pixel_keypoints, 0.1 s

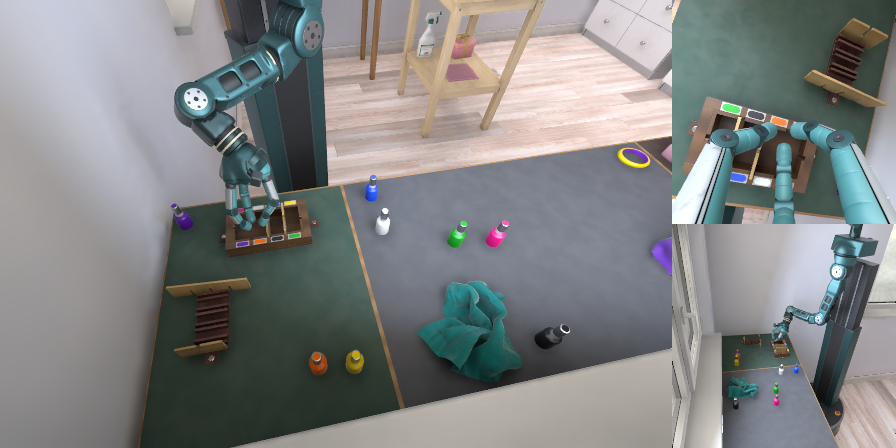R -177 -9 669, 3 88 47, -100 1 4, 19, tips 0 -19 152, 15 9 152, -15 9 152. Base. Camera 622, -1 -59 -80

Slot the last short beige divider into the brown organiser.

R404421453420506453399503461t500500500i499500499m499500500 B500500500
